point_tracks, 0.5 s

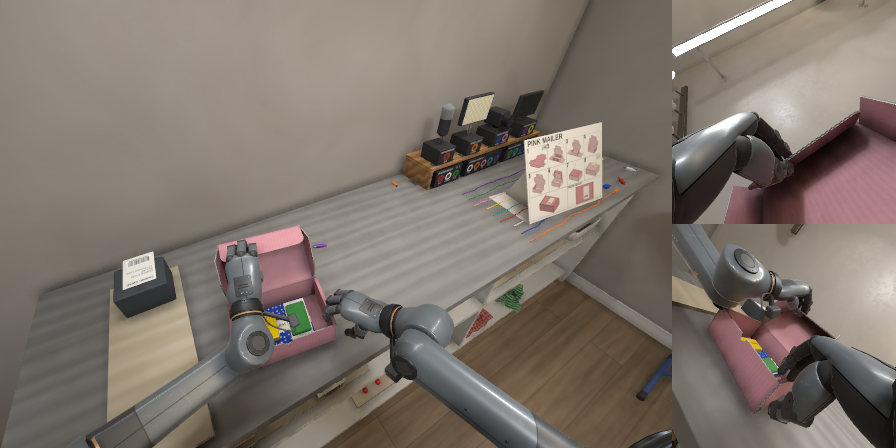R 9 229 657, -36 52 77, -74 -66 10, 39, tips 16 19 124, 26 75 125, 6 75 124, -15 75 121. L -202 67 671, -26 -34 90, 8 92 38, 0, tips 16 -40 123, 24 -55 124, 6 -56 126, -13 -54 122. Base. Camera 1476, 0 -76 -65
0: (361.1, 307.0, 0.564)
1: (348.4, 331.3, 0.654)
2: (329.2, 313.4, 0.660)
3: (0.016, 0.019, 0.124)
4: (0.026, 0.075, 0.125)
5: (0.006, 0.075, 0.124)
6: (-0.015, 0.075, 0.121)
10: (248.5, 277.6, 0.562)
11: (250.2, 255.0, 0.674)
12: (248.6, 247.5, 0.667)
13: (0.016, -0.040, 0.123)
14: (0.024, -0.055, 0.124)
15: (0.006, -0.056, 0.126)
16: (-0.013, -0.054, 0.122)
base: (0.000, 0.000, 0.000)

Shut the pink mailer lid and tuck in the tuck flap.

0: (359.8, 308.4, 0.574)
1: (348.5, 333.6, 0.662)
2: (329.4, 316.1, 0.669)
4: (0.026, 0.074, 0.125)
5: (0.006, 0.073, 0.126)
6: (-0.015, 0.074, 0.121)
10: (249.1, 284.2, 0.541)
11: (251.7, 260.8, 0.654)
12: (250.0, 253.0, 0.647)
13: (0.020, -0.068, 0.110)
14: (0.023, -0.041, 0.119)
15: (0.006, -0.043, 0.120)
16: (-0.013, -0.047, 0.120)
